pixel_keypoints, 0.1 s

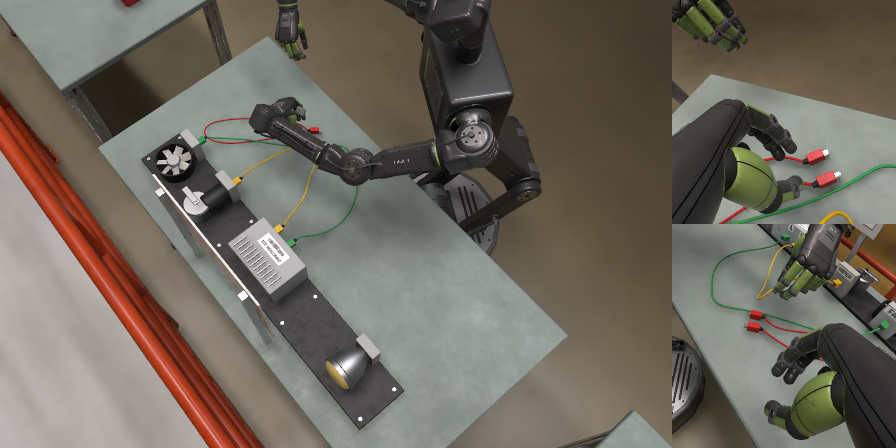R -104 -544 2028, 34 47 82, -30 87 -38, 25, tips 15 27 124, 24 66 125, 6 67 125, -10 40 66, -21 39 60. L -111 -310 1970, 36 39 84, -4 91 -41, 23, tips 15 -28 124, 24 -65 126, 7 -66 126, -10 -40 66, -21 -39 59. Base. Camera 1787, -3 -41 -91

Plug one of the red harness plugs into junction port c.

R451200500t500500500m500500500r500500500l500500500 L449321510466363508467343510t500499500m500500500r500499500l500500500 B500500500
